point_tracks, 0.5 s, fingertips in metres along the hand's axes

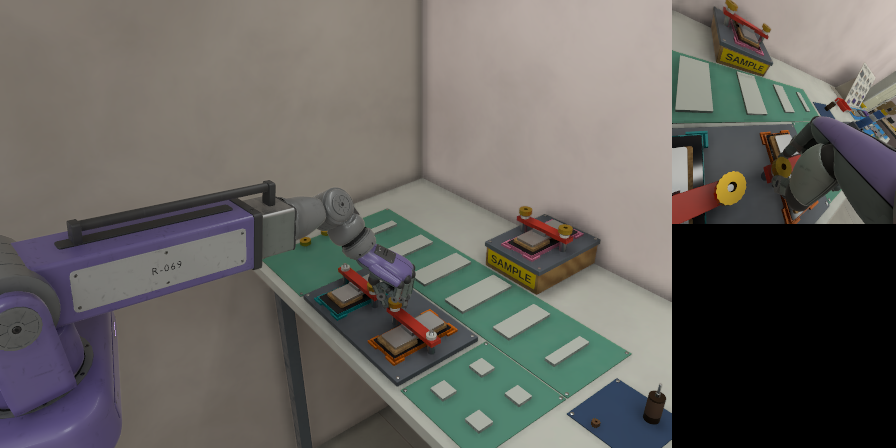R 114 149 1142, 7 87 50, 96 7 -26, 2, tips 11 31 121, 17 63 122, 7 33 70, -8 29 64, -17 31 57. Base. Camera 766, -7 -86 -50
0: (393.4, 247.6, 1.082)
1: (388.8, 300.0, 1.145)
2: (400.2, 301.3, 1.139)
3 thumb: (0.011, 0.031, 0.121)
4 index: (0.017, 0.063, 0.122)
5 middle: (0.007, 0.033, 0.070)
6 ring: (-0.008, 0.029, 0.064)
7 little: (-0.017, 0.031, 0.057)
base: (0.000, 0.000, 0.000)

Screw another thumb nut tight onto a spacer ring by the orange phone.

0: (393.2, 247.4, 1.082)
1: (387.4, 299.7, 1.145)
2: (400.9, 301.3, 1.138)
3 thumb: (0.012, 0.028, 0.121)
4 index: (0.017, 0.066, 0.123)
5 middle: (0.007, 0.032, 0.070)
7 little: (-0.017, 0.031, 0.056)
